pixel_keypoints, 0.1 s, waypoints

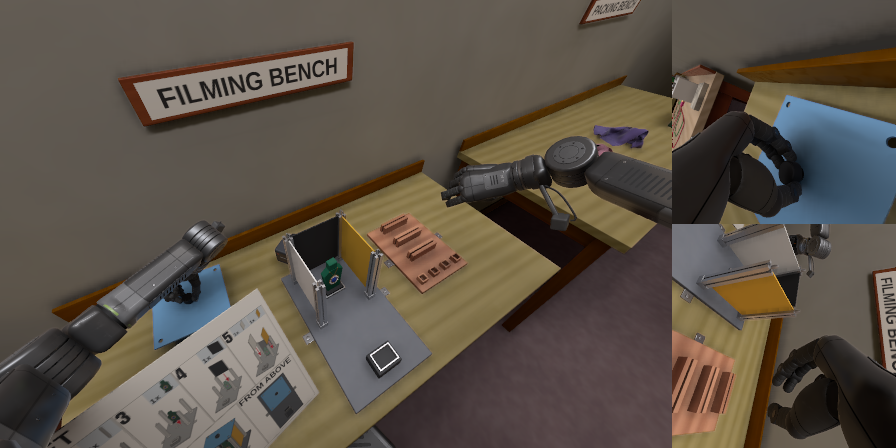R 294 -60 643, -11 11 99, -99 10 -12, 18, tips 15 30 124, 24 63 125, 6 64 125, -10 40 66, -21 39 60. L -397 194 703, -1 85 52, 100 2 -1, 20, tips 15 -27 125, 24 -62 126, 7 -63 125, -9 -40 59, -21 -39 53. Base. Head -2 46. Camera 694, 0 -69 -72

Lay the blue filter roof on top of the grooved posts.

R652443500627461501610463499t500500500i500500500m500500500r500500500l500501500 L332545471353600474343600474t501486496i499508498m499505498r499499498l500499499 B500500500 E499500
